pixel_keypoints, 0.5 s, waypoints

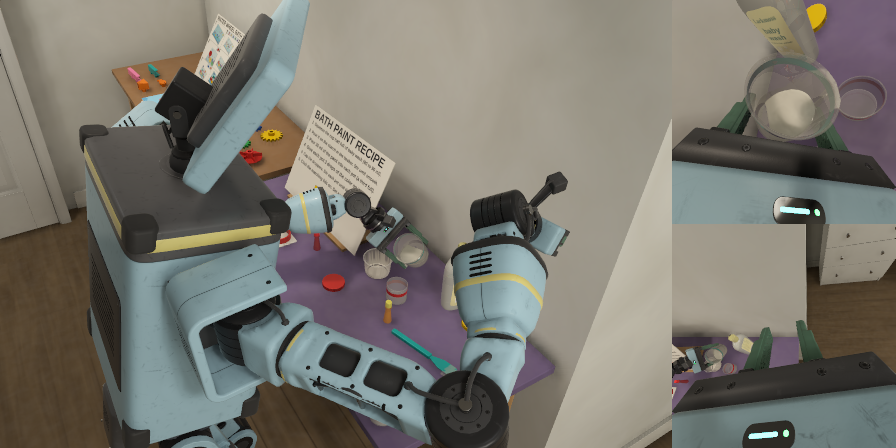R 371 17 1035, 61 13 78, 66 45 -60, 35. L 207 76 1591, 74 63 23, -66 75 4, 76. Base. Camera 1127, 0 -79 -61

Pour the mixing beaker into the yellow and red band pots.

R684500500696503500723524500 L539510494563566500583529494 B500500500
